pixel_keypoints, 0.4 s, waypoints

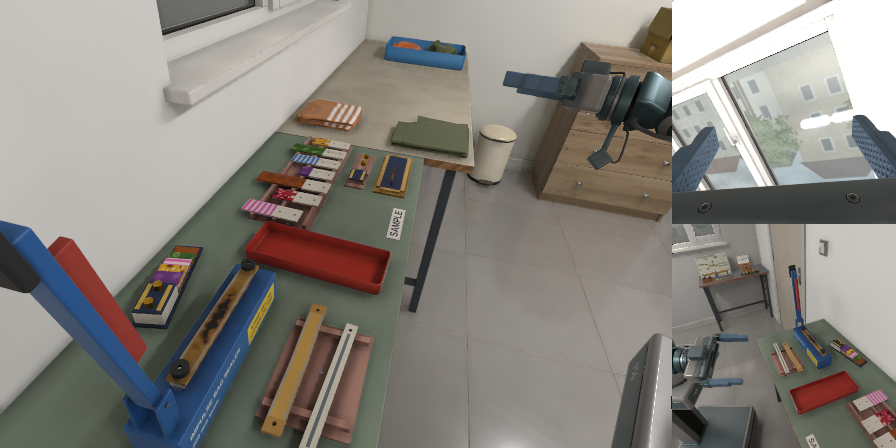R 293 -224 631, -82 -33 47, -55 18 -82, 110. Base. Camera 609, 7 -80 -59

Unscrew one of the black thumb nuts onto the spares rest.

B510500500
